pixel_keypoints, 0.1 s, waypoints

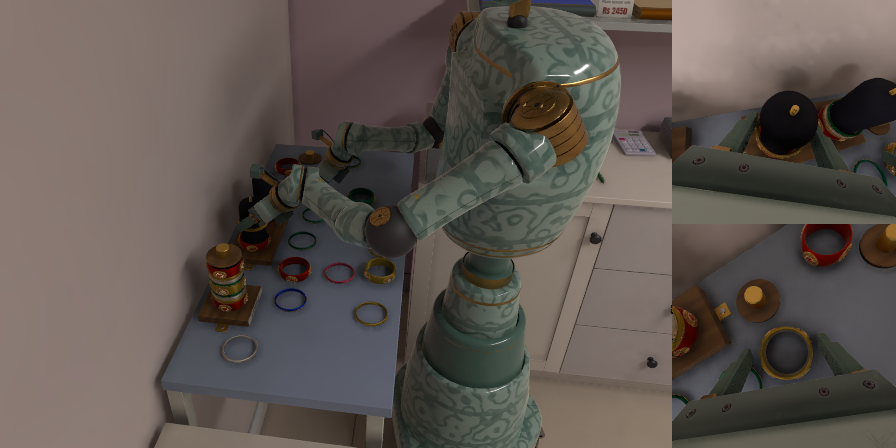R -52 -97 1620, -43 57 70, 47 -52 71, 89. L -196 -14 1396, -61 34 72, 54 -49 69, 71. Base. Camera 896, 0 -81 -58

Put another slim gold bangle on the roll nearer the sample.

R499406502470463502490434502 L445476511428490508406516513 B500500500
